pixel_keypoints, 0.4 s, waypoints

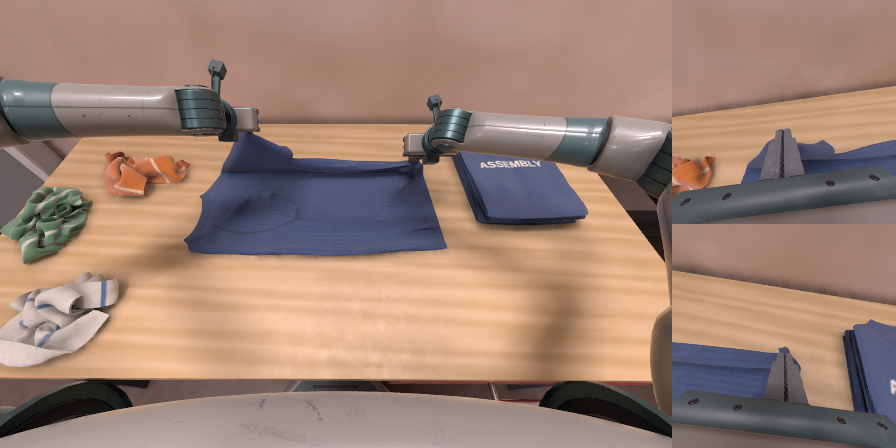R 233 -199 811, -1 -3 100, 100 0 1, 2. L -234 -258 716, 0 -26 97, 100 -1 0, 3. Base. Head 0 55. Camera 1428, 0 -57 -82

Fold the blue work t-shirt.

R590403496575407495579407495 L392383482412380483407381483 B500500500 E501500
